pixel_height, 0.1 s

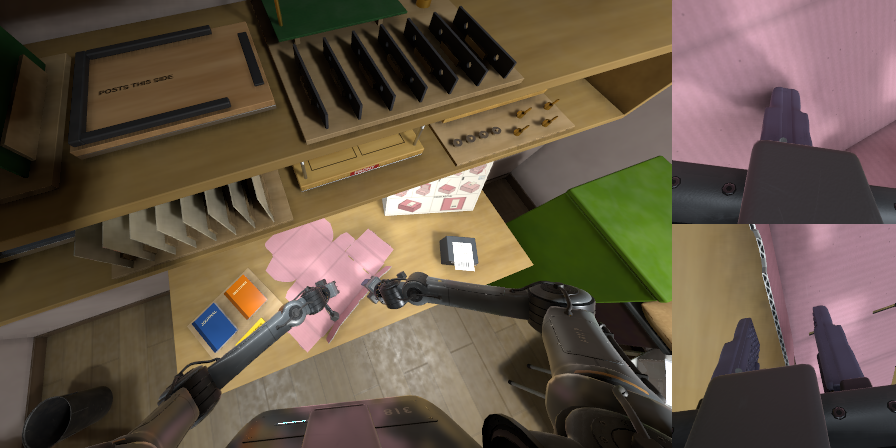R 132 910 86, -20 96 19, -71 -28 65, 46. L -14 956 95, 30 90 31, 87 -39 31, 0. Base. Head -5 69. Camera 973, 0 93 36, 100 0 0

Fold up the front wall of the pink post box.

R369286053501499501460 L332286006500500501501 B500500500
